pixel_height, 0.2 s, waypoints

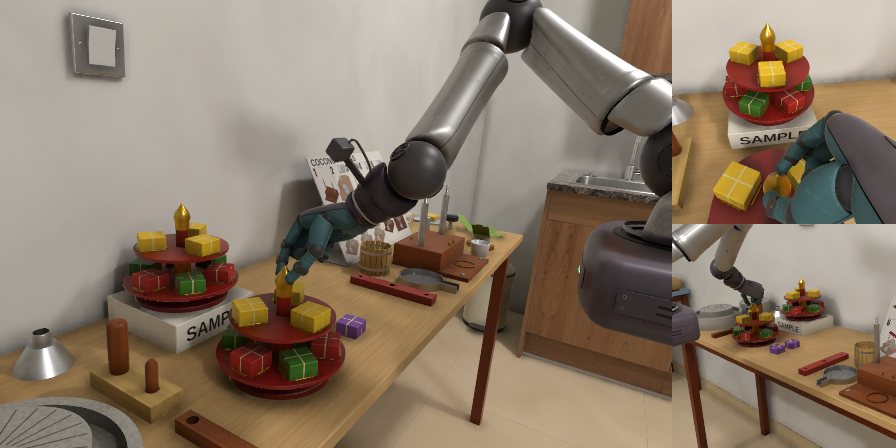R -55 237 633, -47 83 -29, -52 0 85, 10, tips 16 30 124, 15 65 125, 7 44 65, -10 42 58, -21 41 53. Base. Camera 395, 2 25 97, 100 -7 0

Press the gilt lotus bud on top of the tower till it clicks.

R287270159500500500502t500498500i500502500m500500500r500500499l500500500 B500500500
